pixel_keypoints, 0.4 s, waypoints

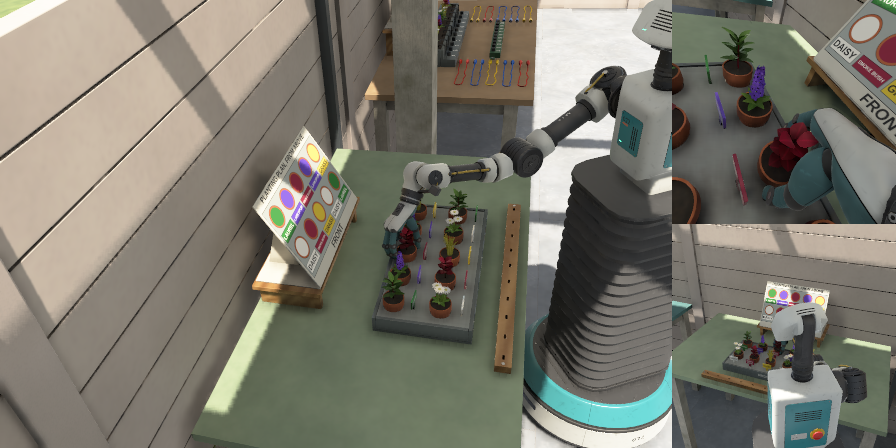R 204 76 1735, 26 91 33, -87 37 -34, 62, tips 15 8 124, 24 85 125, 6 85 126, -10 41 65, -21 39 59. Base. Camera 1161, -9 -79 -61

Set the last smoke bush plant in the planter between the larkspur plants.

R554449490577498491551515489t500498500i500503500m500503500r500499501l500500500 B500500500
